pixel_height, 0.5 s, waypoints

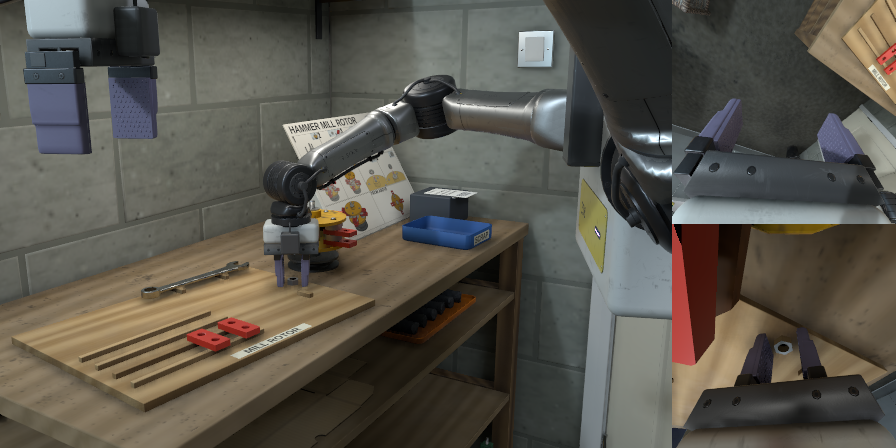R -82 380 1179, 0 100 0, 100 0 0, 32. L -188 53 553, 0 100 0, 21 0 98, 94. Base. Camera 404, 0 23 97, 100 1 0

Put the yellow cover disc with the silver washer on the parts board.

R293220124500504500517 L101129352
